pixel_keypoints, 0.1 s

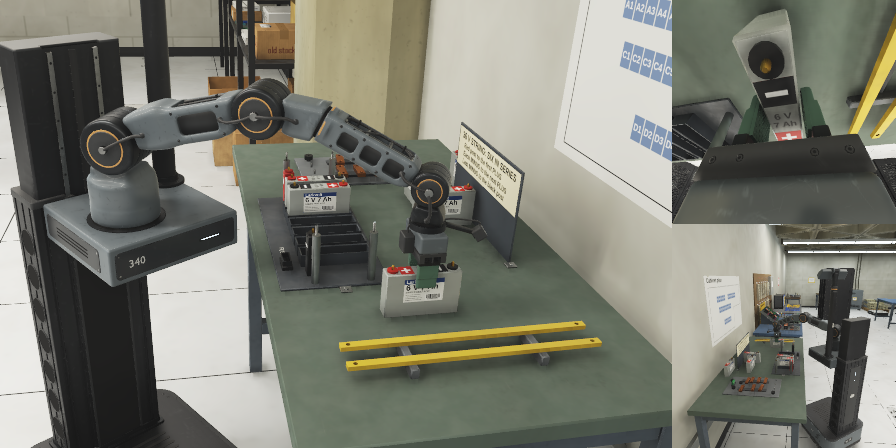R 166 99 1357, -4 91 42, 20 42 -89, 40. Base. Camera 739, 4 -90 -42

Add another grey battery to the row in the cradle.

R590491500583570489586579512 B500500500
